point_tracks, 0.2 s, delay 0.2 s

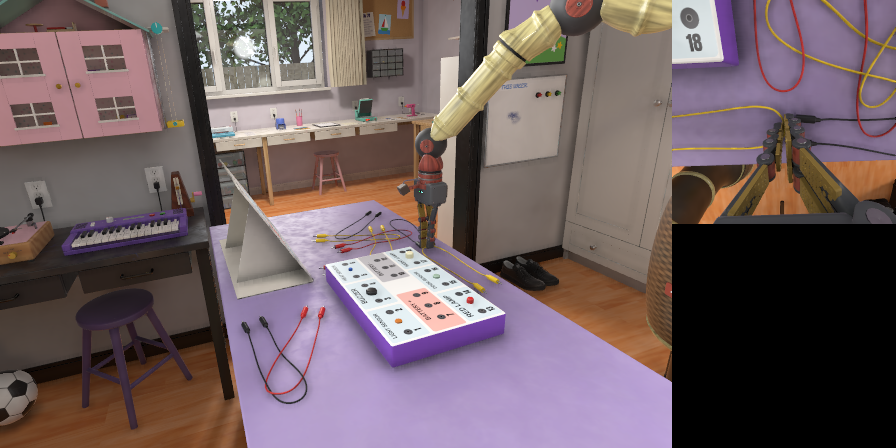R 263 50 1183, 5 94 34, -34 -31 89, 2. Base. Camera 490, -6 -94 -34
0: (428.6, 200.2, 1.141)
1: (429.7, 241.9, 1.173)
2: (425.6, 239.3, 1.192)
base: (0.000, 0.000, 0.000)

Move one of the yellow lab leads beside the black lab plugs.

0: (427.8, 200.4, 1.141)
1: (428.8, 242.0, 1.174)
2: (425.1, 239.6, 1.192)
